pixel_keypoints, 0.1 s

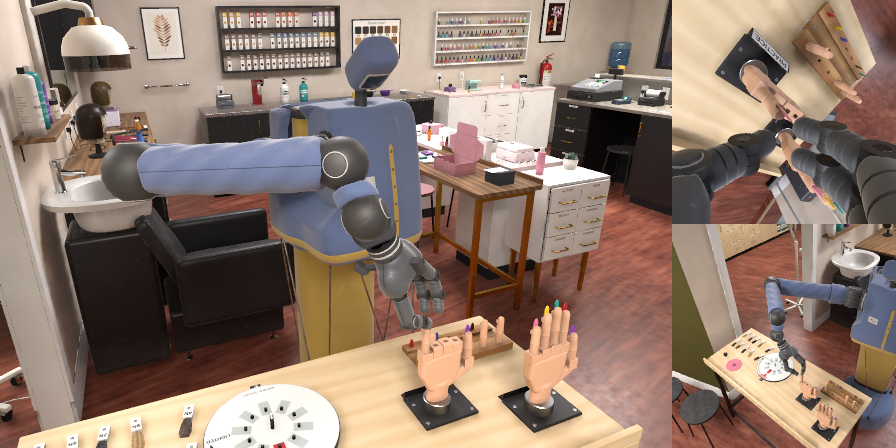R 175 170 951, 48 69 54, 37 -72 59, 14, tips 0 -19 176, 15 17 178, -15 17 178. Base. Camera 767, -2 -93 -36

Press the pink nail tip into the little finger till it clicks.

R563573498587641498592624493t500500500i500501499m500499499 B500500500
